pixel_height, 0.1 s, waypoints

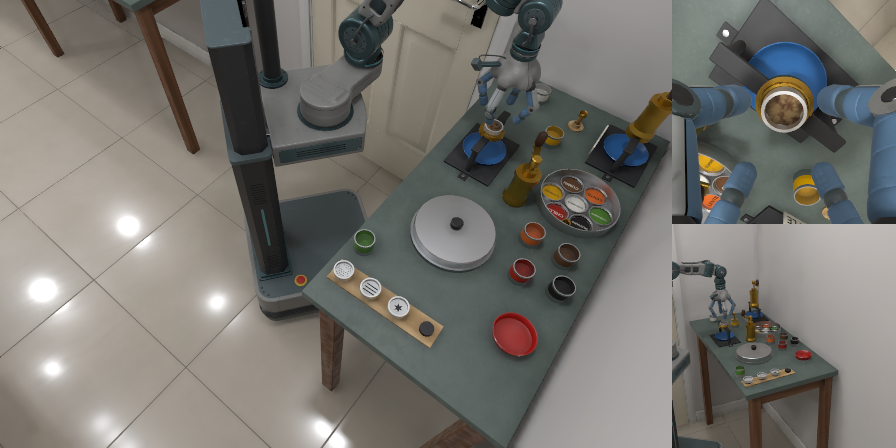R 429 789 856, 2 100 -1, 69 0 72, 76, tips 0 -47 158, 48 0 157, 0 47 157, -47 0 157. Base. Camera 959, 1 84 54, 100 -2 0

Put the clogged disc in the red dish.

R499110163501500502501t500500500i499500500m500499500r500500500 B501500500
